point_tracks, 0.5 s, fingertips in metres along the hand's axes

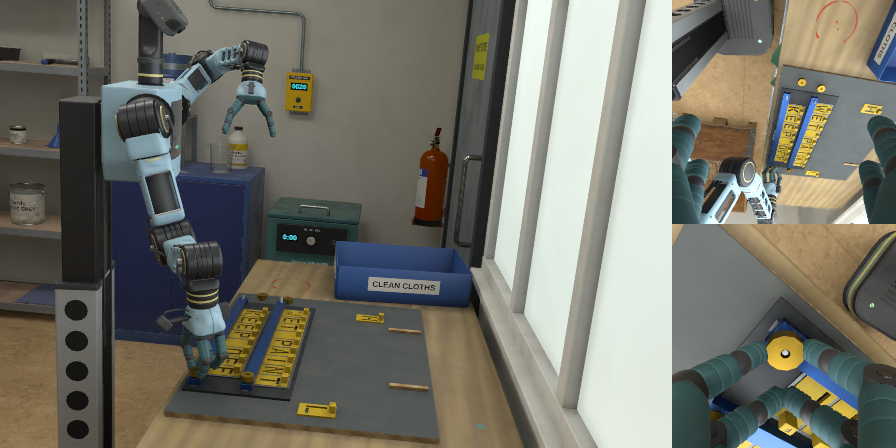R -256 278 1343, -3 96 29, -60 -25 76, 19, tips 18 -17 130, 19 19 131, -19 5 127, -19 -6 127. L -243 -264 1920, -4 99 -11, 99 5 11, 112, tips 19 66 131, 19 -66 131, -19 -66 131, -19 66 131. Base. Camera 652, 7 -97 -23
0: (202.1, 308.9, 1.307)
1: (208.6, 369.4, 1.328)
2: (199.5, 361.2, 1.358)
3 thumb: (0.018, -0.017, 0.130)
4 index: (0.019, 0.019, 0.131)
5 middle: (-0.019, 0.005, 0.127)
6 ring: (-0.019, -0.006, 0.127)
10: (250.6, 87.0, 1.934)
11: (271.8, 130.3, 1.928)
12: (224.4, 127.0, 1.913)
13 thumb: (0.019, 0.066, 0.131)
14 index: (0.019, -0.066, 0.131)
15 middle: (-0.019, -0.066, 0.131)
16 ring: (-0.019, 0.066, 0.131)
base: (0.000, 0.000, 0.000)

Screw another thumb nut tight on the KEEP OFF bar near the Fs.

0: (201.3, 309.3, 1.307)
1: (212.7, 372.6, 1.318)
2: (195.1, 358.4, 1.369)
3 thumb: (0.019, -0.035, 0.130)
4 index: (0.019, 0.033, 0.131)
5 middle: (-0.019, 0.028, 0.130)
6 ring: (-0.019, -0.027, 0.130)
10: (250.6, 87.0, 1.933)
11: (271.9, 130.3, 1.927)
12: (224.5, 127.1, 1.912)
